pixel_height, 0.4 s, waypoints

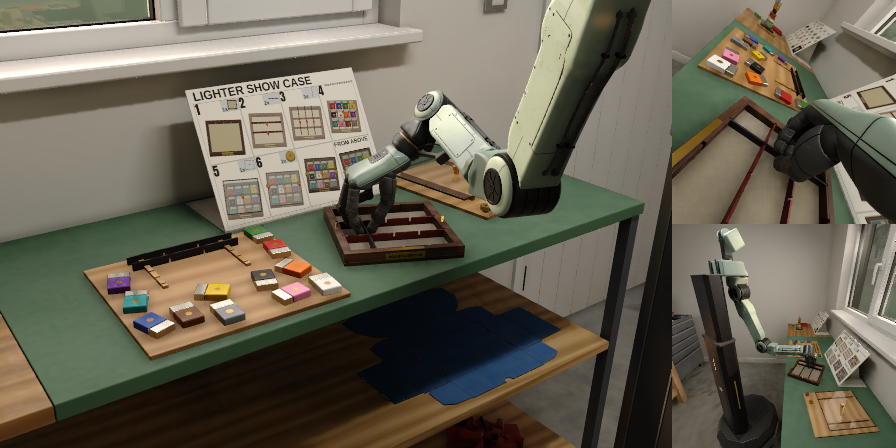R 64 602 1379, -8 100 -1, -98 -8 -19, 7, tips 19 44 148, 31 71 150, 8 71 150, -14 51 67. Base. Camera 629, 0 40 92, 100 -1 0

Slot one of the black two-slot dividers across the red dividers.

R363216047500501500503t500496500i500498500m500501500r500500500 B500500500
